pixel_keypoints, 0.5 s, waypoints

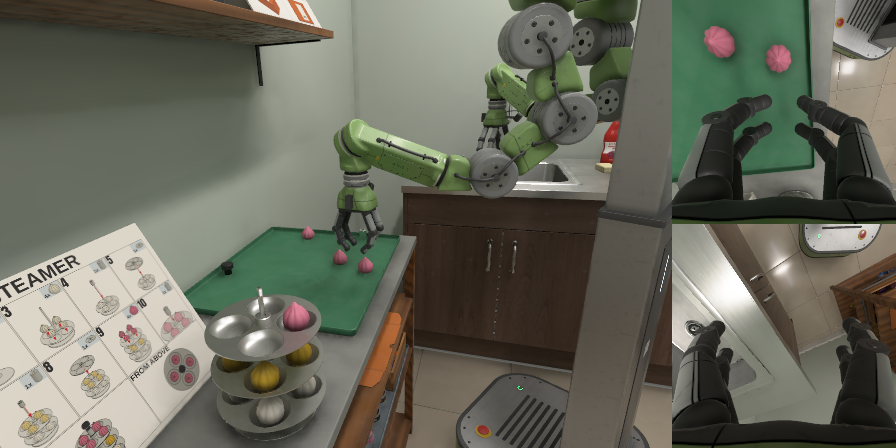R 570 -262 1478, 5 94 33, -73 27 -63, 126, tips 18 -74 147, 18 74 147, -18 74 147, -18 -74 147. L 55 49 1002, 5 94 33, 88 11 -47, 27, tips 19 21 146, 18 -22 146, -18 -22 147, -18 22 146. Base. Camera 490, -5 -94 -33

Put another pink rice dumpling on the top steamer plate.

R658340500665386500645396500r500500500 L527469563537536563518534559t500500500i500500500m500501500r500499500 B500500500
